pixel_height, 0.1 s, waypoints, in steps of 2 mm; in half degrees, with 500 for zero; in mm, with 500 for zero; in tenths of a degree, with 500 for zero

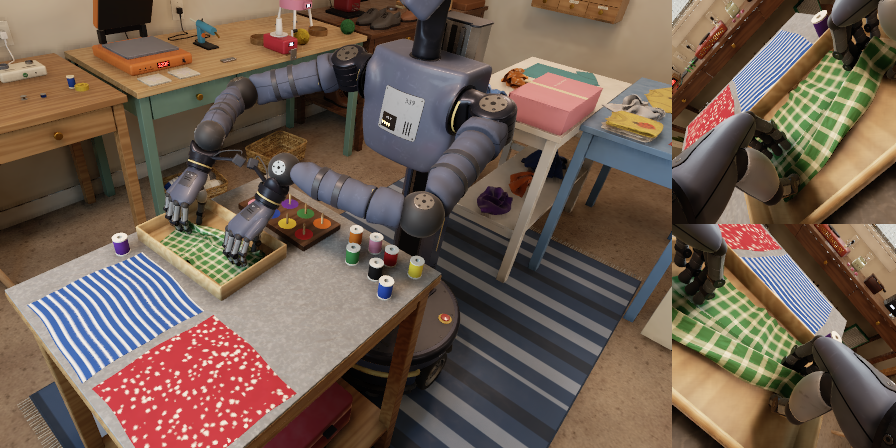R -304 725 955, -1 100 0, -46 -1 -89, 27, tips 15 26 124, 21 69 125, 4 67 125, -13 68 122, -27 70 109. L -162 724 856, 1 100 0, 76 0 65, 34, tips 15 -21 124, 21 -71 125, 4 -70 125, -13 -71 122, -27 -73 109. Base. Camera 1525, 4 59 81, 100 -7 0

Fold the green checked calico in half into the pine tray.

R191224400500500500512t500496500i500508500m500508500r500504500l500504500 L241252400500500501511t500507500i500496500m500496500r500496500l500496500 B500500500
